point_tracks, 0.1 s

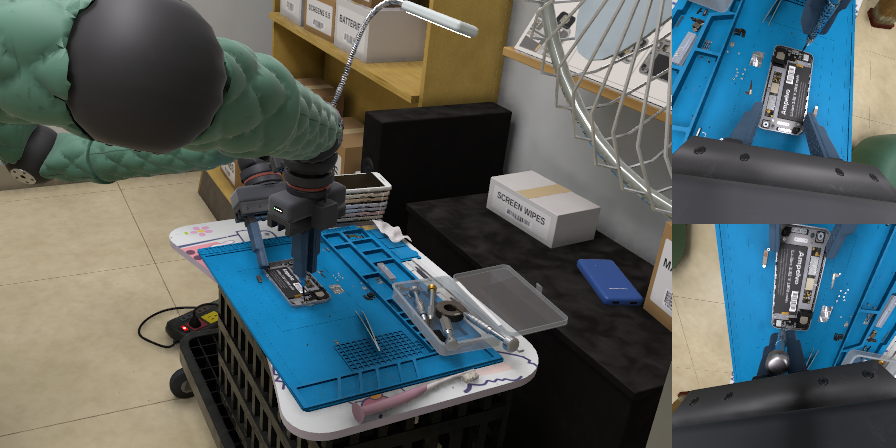R -45 61 1144, -6 90 43, 70 -27 66, 10. L -87 53 1257, 25 94 -22, -89 14 -43, 57. Base. Camera 618, 6 -90 -43
0: (307.5, 189.4, 1.092)
1: (296.6, 267.8, 1.134)
2: (311.2, 261.6, 1.154)
10: (263.8, 186.7, 1.283)
11: (258.9, 260.0, 1.241)
12: (302.8, 252.5, 1.273)
base: (0.000, 0.000, 0.000)

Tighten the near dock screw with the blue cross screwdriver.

0: (308.6, 189.8, 1.093)
1: (298.7, 266.1, 1.141)
2: (311.5, 264.0, 1.149)
10: (263.6, 187.9, 1.284)
11: (258.8, 261.4, 1.241)
12: (302.7, 253.7, 1.274)
